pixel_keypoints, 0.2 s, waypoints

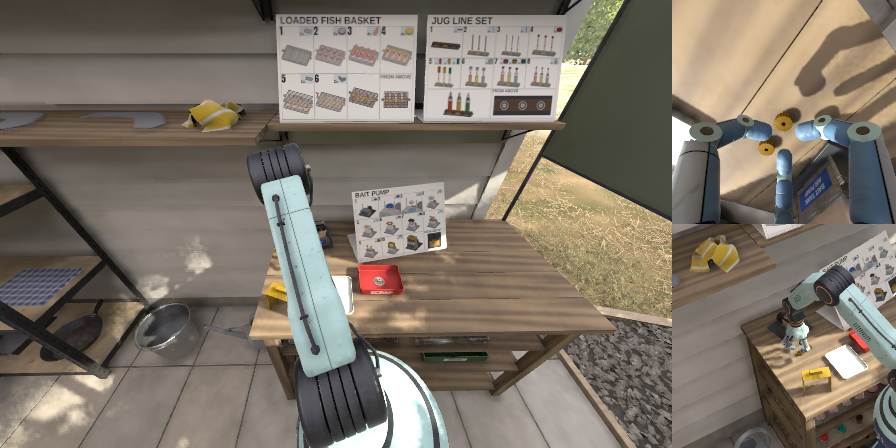R -138 145 928, 0 79 61, -17 -60 78, 30, tips 0 -23 133, 20 11 132, -19 12 132. Base. Head -90 38. Camera 718, 0 -79 -61

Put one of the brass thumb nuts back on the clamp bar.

R463523511t500500500i500500500m500500500 B500500500
